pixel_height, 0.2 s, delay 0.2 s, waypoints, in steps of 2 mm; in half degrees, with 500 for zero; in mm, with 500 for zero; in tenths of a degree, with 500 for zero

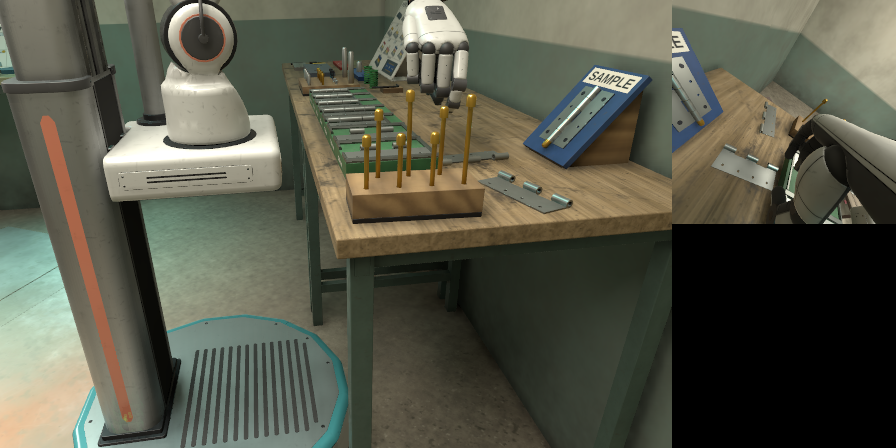R 200 199 918, 2 100 0, 9 0 -100, 32, tips 22 29 159, 23 104 161, 9 62 106, -14 57 94, -30 55 84. Base. Camera 1118, -1 43 90, 100 2 0

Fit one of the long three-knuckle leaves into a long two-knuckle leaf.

R457132437496483500499t500500500i500500500m500500500r500500500l500500500 B500500500
